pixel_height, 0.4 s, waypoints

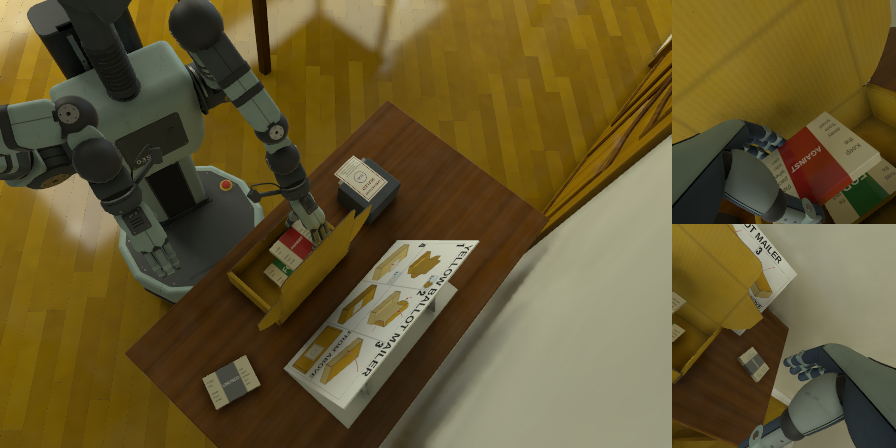R -258 881 324, 0 100 0, 56 0 -83, 81, tips 13 -10 103, 18 89 104, 3 90 105, -11 90 102. L -2 1061 418, -13 97 -23, -78 4 62, 68, tips 12 1 105, 18 -80 106, 4 -80 105, -11 -81 102. Base. Camera 1184, 6 92 39, 100 -7 0

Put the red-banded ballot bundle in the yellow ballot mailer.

R161244302 L292246119499503500485t501473499i500515501m500509500r501504500 B500500500
